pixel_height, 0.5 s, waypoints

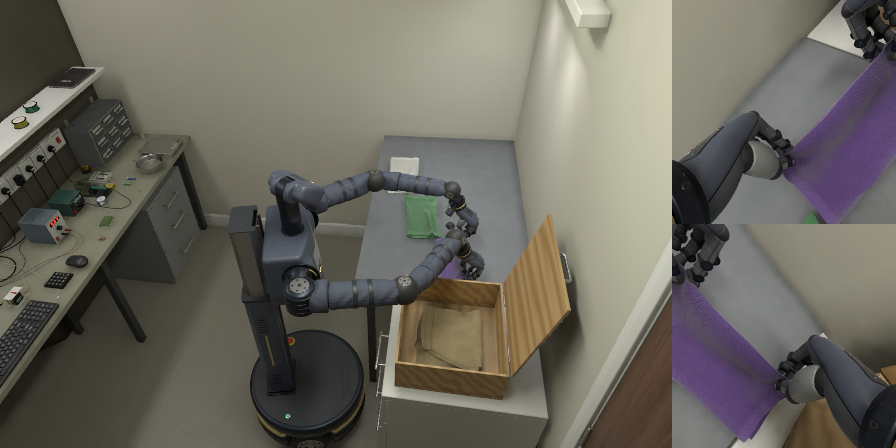R 412 1450 1301, -16 99 -1, 98 16 13, 3, tips 15 36 125, 20 54 126, 2 55 126, -12 48 122, -28 49 110. L 437 1450 1510, -16 99 5, -92 -16 35, 3, tips 16 -36 125, 22 -53 126, 5 -55 127, -13 -47 122, -28 -49 110. Base. Camera 1517, -4 67 74, 100 7 0

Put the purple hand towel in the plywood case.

R461262121502500488497t505540478i499476488m502487493r500500500l500500500 L458224122495501489497t504459478i496525488m500515492r500500500l500500500 B500500500
